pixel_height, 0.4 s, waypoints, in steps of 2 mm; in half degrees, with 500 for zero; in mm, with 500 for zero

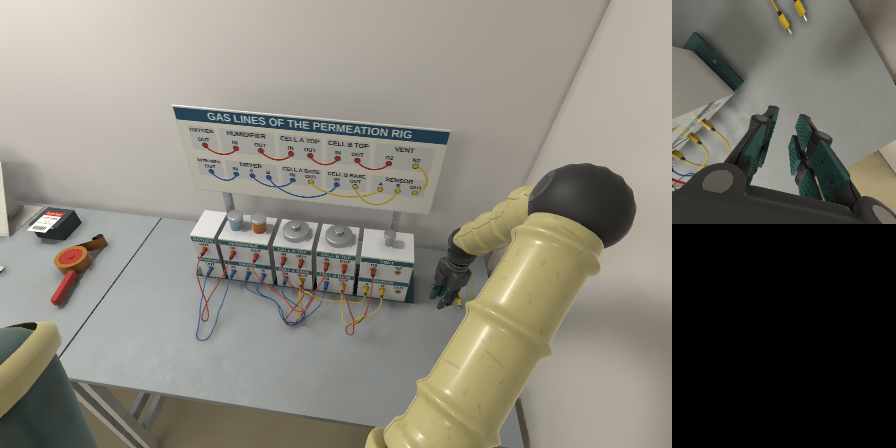R 343 905 660, -4 100 -1, 41 1 -91, 26. Camera 1945, 2 68 73, 100 -3 0

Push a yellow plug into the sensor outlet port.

R444292508499552501499
